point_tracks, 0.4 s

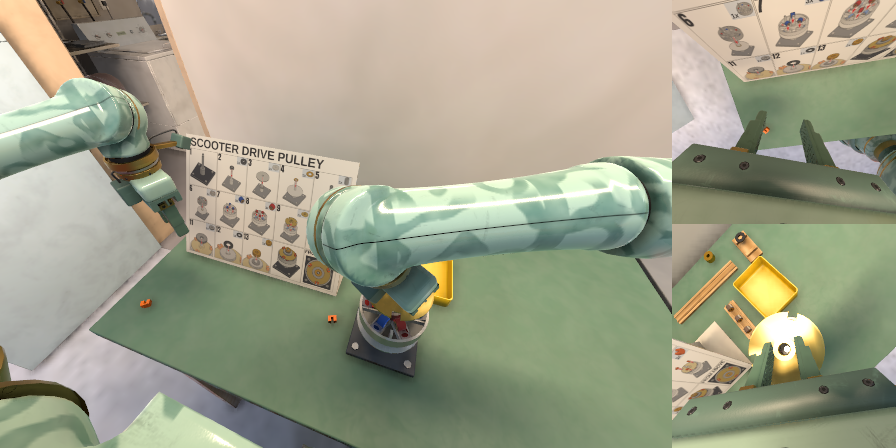R 100 90 384, 38 40 84, 62 56 -55, 29. L -318 -3 490, 0 71 70, 76 46 -46, 48. Base. Camera 521, 0 -72 -70
0: (382.5, 259.8, 0.283)
1: (387.8, 270.6, 0.397)
2: (412.2, 292.5, 0.370)
10: (139.7, 168.9, 0.405)
11: (181.5, 229.6, 0.474)
12: (165.6, 213.8, 0.505)
base: (0.000, 0.000, 0.000)

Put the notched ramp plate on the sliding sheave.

0: (381.9, 266.8, 0.290)
1: (394.0, 281.5, 0.396)
2: (404.0, 290.6, 0.385)
10: (139.8, 168.9, 0.405)
11: (181.5, 229.6, 0.474)
12: (165.6, 213.8, 0.505)
